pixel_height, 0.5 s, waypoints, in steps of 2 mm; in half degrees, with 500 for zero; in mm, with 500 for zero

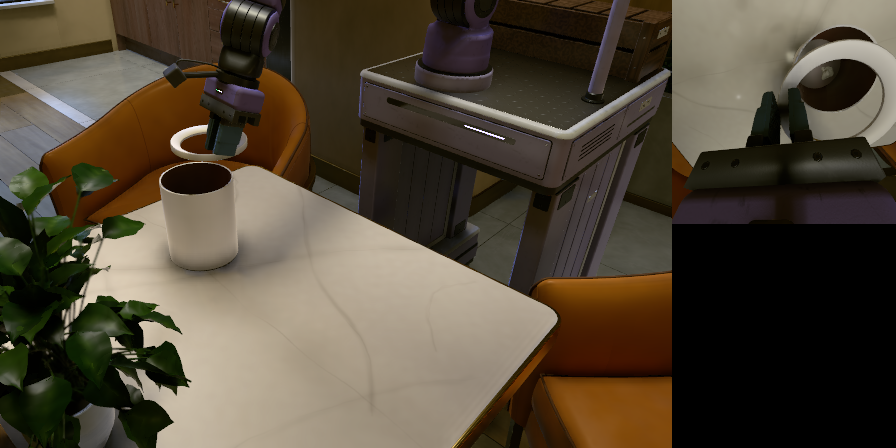R -174 381 833, -26 94 -24, -68 0 74, 13. Camera 1378, 2 53 85, 100 -4 0

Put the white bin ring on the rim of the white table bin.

R209144496500501500487
